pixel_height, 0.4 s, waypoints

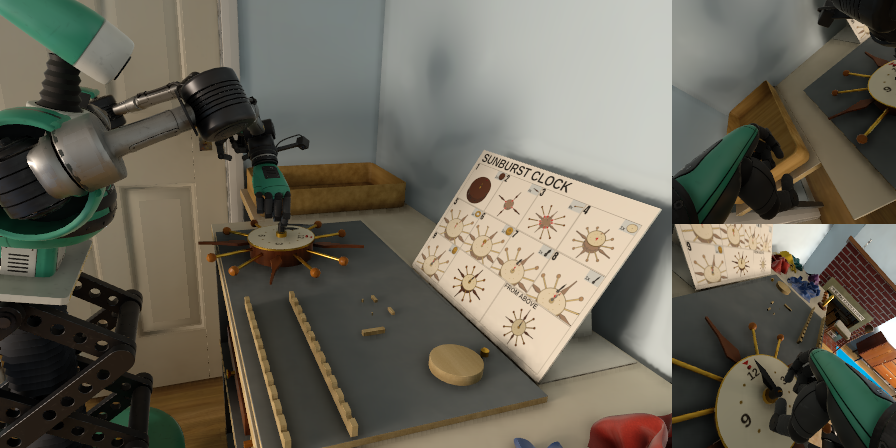R -118 371 997, 0 100 -3, 39 -2 -92, 14, tips 17 27 107, 17 67 108, 7 44 72, -10 40 62, -22 39 57. L -261 289 1263, -1 100 1, -95 -1 -31, 13, tips 18 -27 107, 17 -67 108, 6 -44 74, -10 -40 66, -22 -39 59. Base. Camera 457, 1 34 94, 100 -3 0

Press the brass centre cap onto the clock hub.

R278219098501499500499t500500500i500500500m500499501r500500503l501500502 L236161167t500500500i499500500m501500500r500500500l501500500 B500500500
